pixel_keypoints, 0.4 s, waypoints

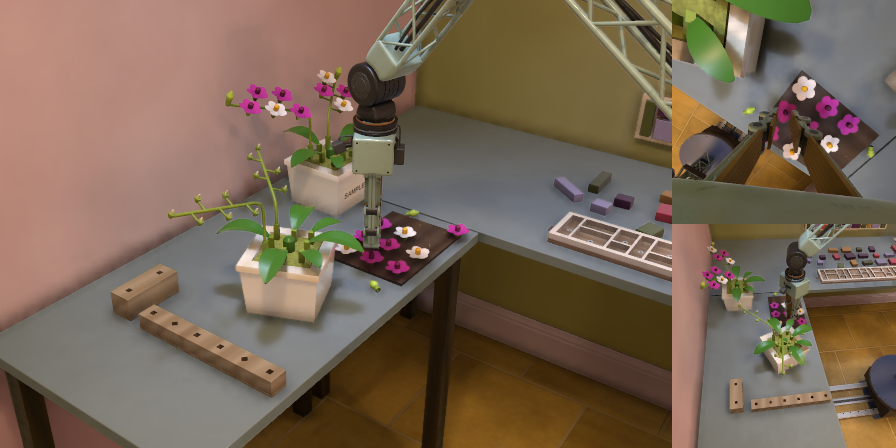R 77 20 1701, 0 88 48, 11 -47 87, 25. Camera 921, 1 -87 -49

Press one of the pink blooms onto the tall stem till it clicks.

R536442503534524504536509504
